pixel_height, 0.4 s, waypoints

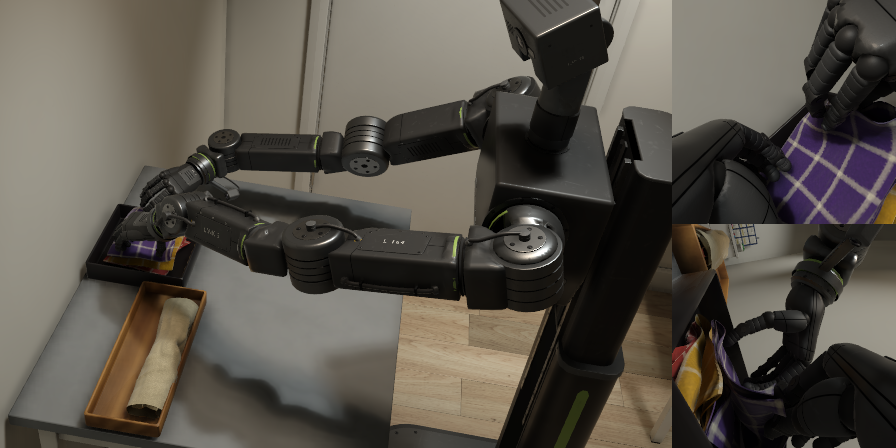R -249 1043 1270, -72 62 -30, -12 -55 -83, 0, tips 12 34 106, 19 44 106, 5 44 108, -11 38 102, -24 40 92. L -251 1064 1198, -4 98 22, 92 12 -37, 49, tips 12 -8 105, 18 -70 106, 3 -70 106, -11 -71 102, -23 -73 92. Base. Camera 1111, 7 63 77, 99 -11 0

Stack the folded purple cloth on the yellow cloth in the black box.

R151212069t504529488i498484493m500489494r500500500l500500500 L144244048500500500501t500500500i500501500m500501500r500501500l500500500
